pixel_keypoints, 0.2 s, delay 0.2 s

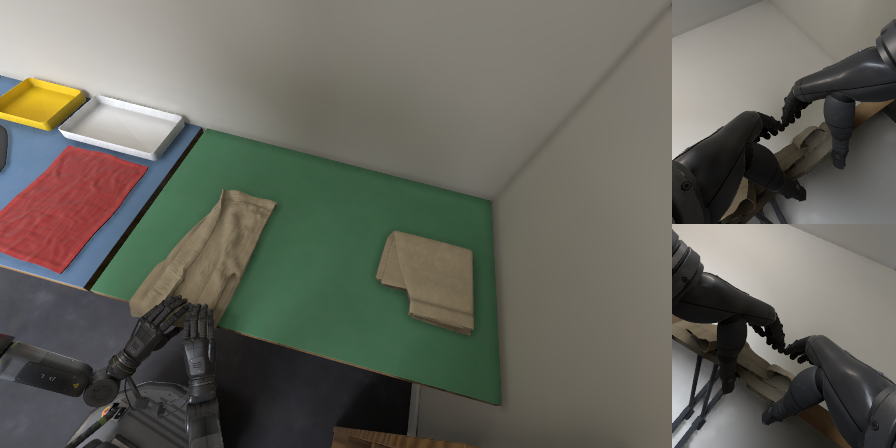R -369 265 837, -17 -56 81, -1 -82 -57, 93, tips 14 -7 125, 20 101 125, 4 101 125, -13 101 122, -28 101 104. L -415 252 841, 48 -36 80, -39 73 56, 93, tips 15 7 124, 21 -100 126, 4 -101 125, -13 -101 122, -27 -97 106. Base. Camera 885, 11 -53 -84

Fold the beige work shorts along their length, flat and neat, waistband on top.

R354707493369663490358626497t501506500i501494500m500494500r500495500l500494503 L299678495341651492346619501t500495500i500506500m501508500r500507499l500502501 B500500500
